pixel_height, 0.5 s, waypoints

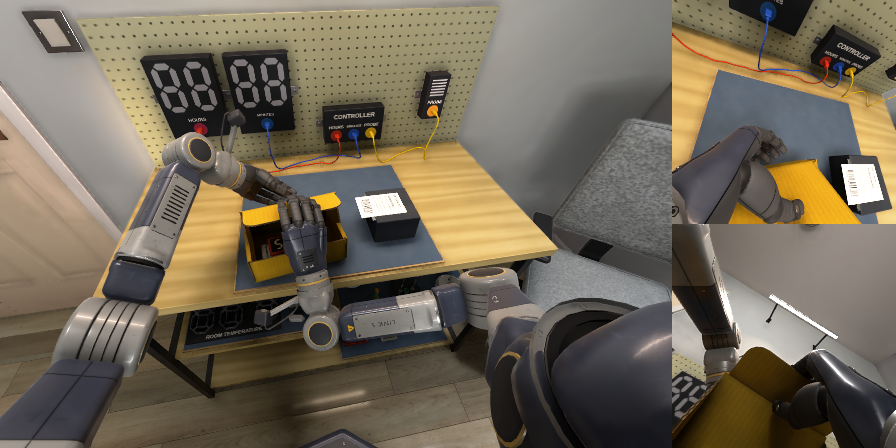R -98 363 400, -32 -11 94, 3 -99 -11, 4, tips 14 35 125, 21 54 125, 4 54 124, -13 54 122, -27 61 109. L -104 427 512, 85 51 -9, 24 -54 -81, 66, tips 14 -6 124, 21 -87 125, 4 -87 125, -12 -88 121, -27 -90 109. Base. Head -20 46. Camera 554, 0 72 70, 100 0 0

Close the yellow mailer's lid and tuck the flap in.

R285204204461500487513t501496499i500509501m500507500r500509500l500508500 L291194127500500500501t501501500i500500500m500501500r500500501l500500499 B500500500
